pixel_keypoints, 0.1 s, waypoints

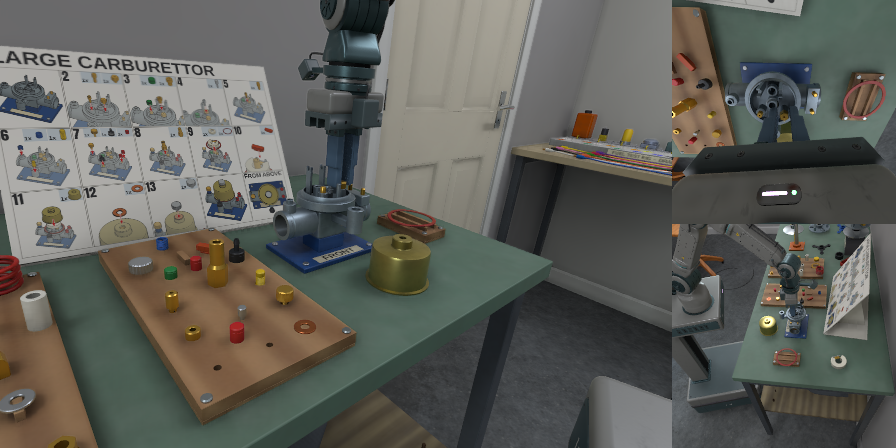R 7 -68 578, -8 93 36, 68 -21 70, 17. Camera 243, 7 -93 -36

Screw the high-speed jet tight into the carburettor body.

R510303500494432502513428498
